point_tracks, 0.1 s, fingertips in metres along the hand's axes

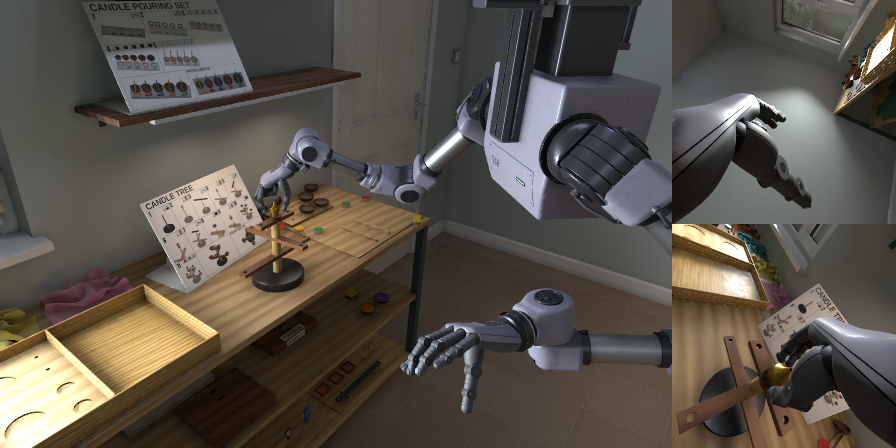R -185 -49 1463, 0 89 46, -100 4 -8, 40, tips 15 19 124, 23 75 125, 5 75 126, -11 40 66, -27 37 59. L 157 245 735, -54 80 -26, 77 59 23, 96, tips 15 12 123, 26 -105 124, 5 -106 125, -16 -106 122, -40 -102 103. Base. Camera 851, 1 -90 -44
0: (271.1, 169.2, 1.408)
1: (283.5, 206.3, 1.465)
2: (263.3, 207.1, 1.461)
3 thumb: (0.015, 0.019, 0.124)
4 index: (0.023, 0.075, 0.125)
5 middle: (0.005, 0.075, 0.126)
6 ring: (-0.011, 0.040, 0.066)
7 little: (-0.027, 0.037, 0.059)
10: (475.6, 317.2, 0.767)
11: (466.2, 404.4, 0.749)
12: (410.7, 364.8, 0.722)
13 thumb: (0.015, 0.012, 0.123)
14 index: (0.026, -0.105, 0.124)
15 middle: (0.005, -0.106, 0.125)
16 ring: (-0.016, -0.106, 0.122)
17 little: (-0.040, -0.102, 0.103)
base: (0.000, 0.000, 0.000)

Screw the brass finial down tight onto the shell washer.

0: (271.1, 168.9, 1.410)
1: (282.3, 204.4, 1.477)
2: (264.1, 208.8, 1.449)
7 little: (-0.027, 0.037, 0.060)
10: (475.4, 317.2, 0.767)
11: (466.2, 404.4, 0.749)
12: (410.6, 364.9, 0.722)
